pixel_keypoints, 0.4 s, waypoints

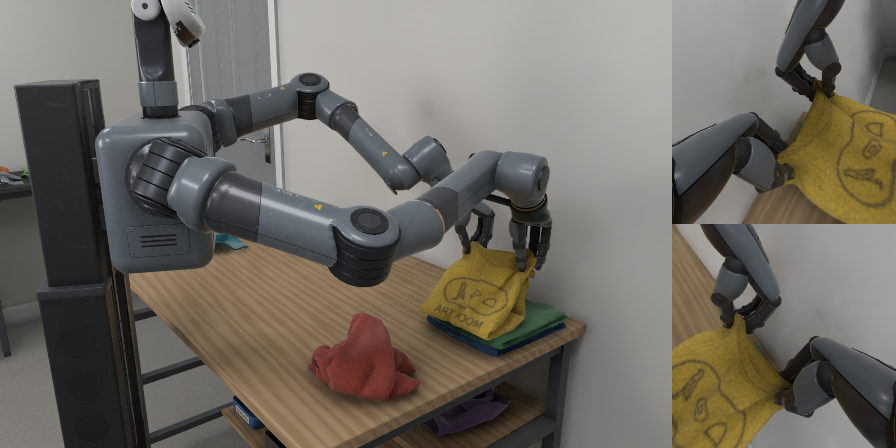R 365 74 1118, 2 96 28, 54 -25 80, 1, tips 14 35 124, 24 51 125, 6 53 127, -13 48 121. L 293 50 1222, 1 96 28, -100 3 -6, 2, tips 16 -36 123, 24 -57 125, 6 -53 127, -13 -48 121. Base. Camera 1335, -2 -96 -29

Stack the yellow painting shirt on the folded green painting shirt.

R698495526692582530695578525t509543476i498473486m500483490 L647479526641558526648558526t507460478i498525488m500518490 B500500500
